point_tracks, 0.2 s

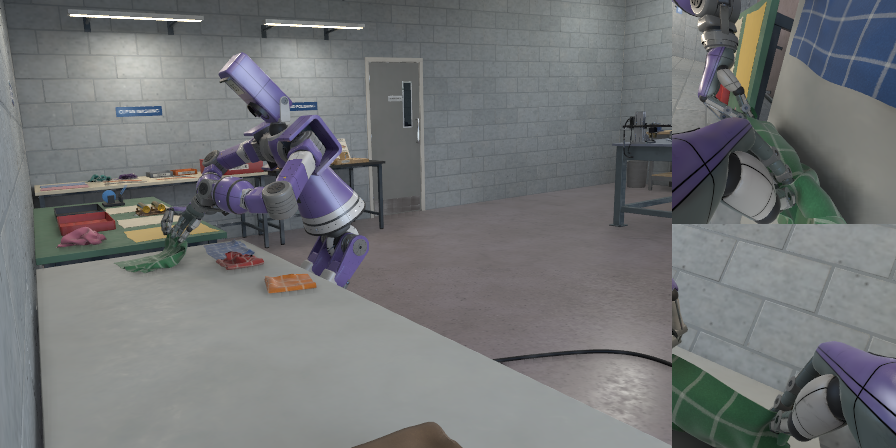R -625 29 2047, -29 85 -44, -68 -51 -53, 0, tips 16 42 125, 23 50 126, 7 48 125, -13 47 122. L -534 54 1885, -50 85 -15, 36 5 -93, 0, tips 16 -44 122, 22 -56 126, 4 -53 125, -13 -49 122. Base. Camera 1257, -5 -98 -18
0: (181.1, 203.9, 2.100)
1: (170.0, 232.0, 2.053)
2: (165.4, 229.4, 2.042)
3: (0.016, 0.042, 0.125)
4: (0.023, 0.050, 0.126)
5: (0.007, 0.048, 0.125)
6: (-0.013, 0.047, 0.122)
10: (198.6, 209.3, 1.903)
11: (180.0, 239.0, 1.876)
12: (179.4, 238.6, 1.895)
13: (0.016, -0.044, 0.122)
14: (0.022, -0.056, 0.126)
15: (0.004, -0.053, 0.125)
16: (-0.013, -0.049, 0.122)
base: (0.000, 0.000, 0.000)

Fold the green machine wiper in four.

0: (186.5, 207.4, 2.113)
1: (175.7, 235.6, 2.066)
2: (171.2, 232.9, 2.055)
3: (0.020, 0.078, 0.106)
4: (0.018, 0.028, 0.115)
5: (0.005, 0.040, 0.120)
10: (204.3, 213.2, 1.914)
11: (185.9, 242.9, 1.886)
12: (185.3, 242.4, 1.905)
13: (0.020, -0.072, 0.107)
14: (0.019, -0.035, 0.116)
15: (0.004, -0.045, 0.120)
